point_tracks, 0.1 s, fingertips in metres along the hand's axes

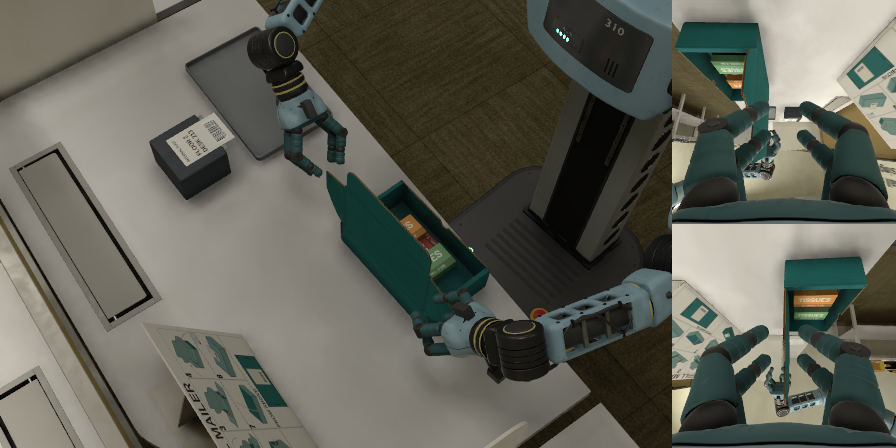R -22 -109 1623, 39 86 32, 83 -48 29, 30, tips 18 -24 131, 19 23 131, -19 23 131, -19 -23 131. L 155 148 1444, -46 -11 88, -77 55 -33, 30, tips 19 23 131, 19 -23 131, -19 -23 131, -19 23 131. Base. Camera 2316, -2 -49 -87
0: (295.6, 100.6, 1.585)
1: (311.1, 168.2, 1.616)
2: (334.4, 155.2, 1.631)
3 thumb: (0.018, -0.024, 0.131)
4 index: (0.019, 0.023, 0.131)
5 middle: (-0.019, 0.023, 0.131)
6 ring: (-0.019, -0.023, 0.131)
10: (478.1, 333.1, 1.339)
11: (421.2, 325.7, 1.436)
12: (444.3, 307.3, 1.452)
13 thumb: (0.019, 0.023, 0.131)
14 index: (0.019, -0.023, 0.131)
15 middle: (-0.019, -0.023, 0.131)
16 ring: (-0.019, 0.023, 0.131)
base: (0.000, 0.000, 0.000)

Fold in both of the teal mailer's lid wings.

0: (295.7, 100.6, 1.585)
1: (311.1, 168.2, 1.616)
2: (334.6, 155.1, 1.631)
6 ring: (-0.019, -0.024, 0.131)
10: (494.0, 329.6, 1.349)
11: (436.4, 322.4, 1.446)
12: (459.2, 304.2, 1.463)
14 index: (0.019, -0.023, 0.132)
